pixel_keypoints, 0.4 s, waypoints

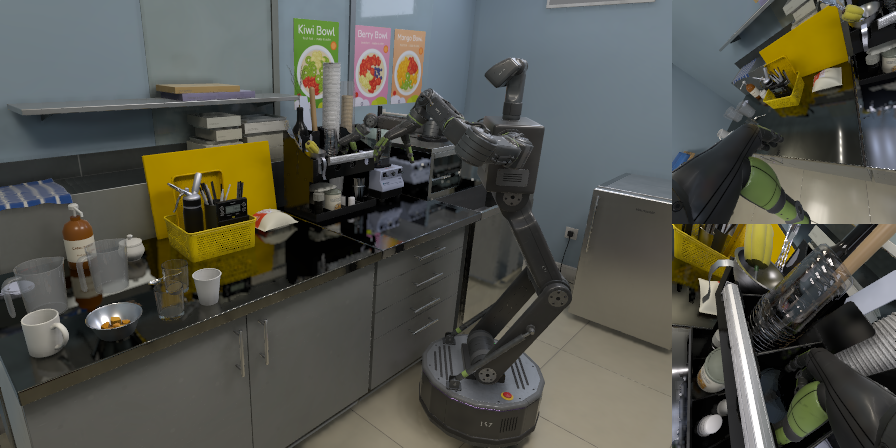R 44 -317 2266, -8 90 42, -100 -8 -1, 59, tips 15 -4 124, 15 97 126, 6 44 66, -10 41 59, -22 41 53. L 199 -221 1579, -2 94 34, 99 7 -15, 96, tips 15 12 123, 21 -106 124, 4 -106 125, -13 -107 122, -28 -104 102. Base. Camera 707, 2 -94 -33

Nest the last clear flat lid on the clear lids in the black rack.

R510368501514404501502403501t500507501i499494500m500500500r500499501l500500500 L559349500 B500500500
